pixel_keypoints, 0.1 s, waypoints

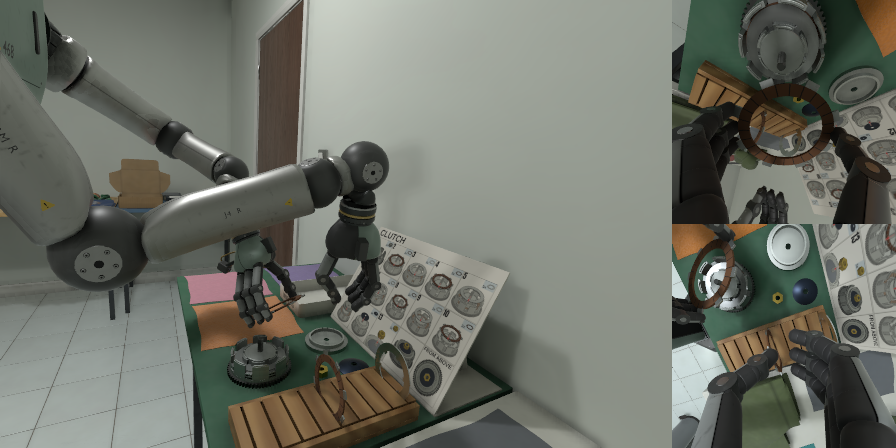R 16 127 610, -11 92 37, 97 2 24, 12, tips 0 -16 145, 23 15 147, 0 14 146, -23 14 147. L -124 166 704, 41 91 -3, 40 -15 90, 105, tips 0 64 145, 23 -61 146, 0 -59 147, -23 -61 147. Base. Camera 458, 7 -98 -19

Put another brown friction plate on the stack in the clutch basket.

R536526511515618504536616508t500500500i500500500m500500500r500500500 L419539491449609492416637516t500495500i500504500m500501500r500503500 B500500500
